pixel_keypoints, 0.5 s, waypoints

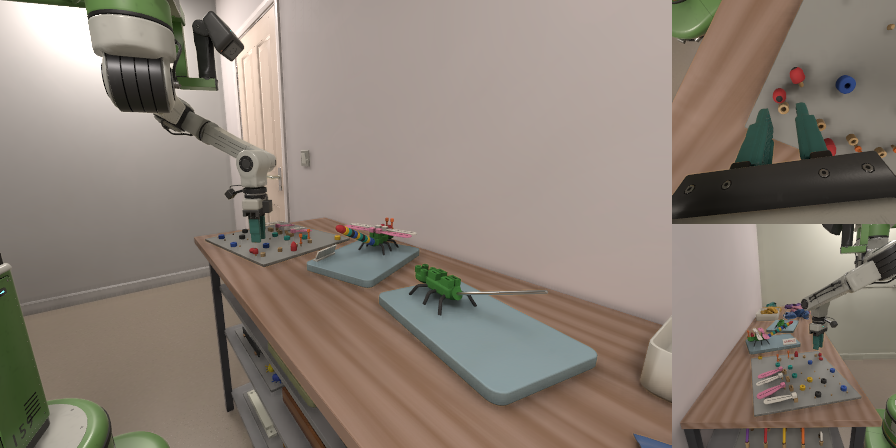R -240 39 945, 1 97 24, 11 -24 97, 29. Base. Camera 325, -1 -97 -23

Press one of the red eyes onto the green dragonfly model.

R419477504418538505425530504 B500500500
